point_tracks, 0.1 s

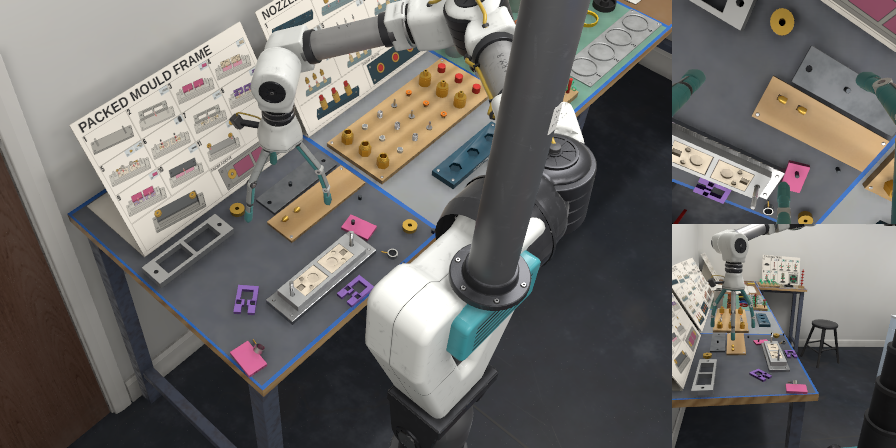R -103 -66 1710, 0 63 78, 70 -56 45, 167, tips 0 -93 200, 76 44 202, -76 44 202. Base. Camera 2182, 1 -63 -78
0: (279.8, 147.2, 1.617)
1: (247.7, 215.9, 1.668)
2: (316.3, 164.8, 1.752)
3: (0.000, -0.093, 0.200)
4: (0.076, 0.044, 0.202)
5: (-0.076, 0.044, 0.202)
base: (0.000, 0.000, 0.000)

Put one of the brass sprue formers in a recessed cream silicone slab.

0: (279.8, 147.2, 1.617)
1: (250.6, 213.7, 1.671)
2: (313.6, 166.8, 1.749)
3: (0.000, -0.089, 0.201)
4: (0.067, 0.039, 0.204)
5: (-0.067, 0.039, 0.204)
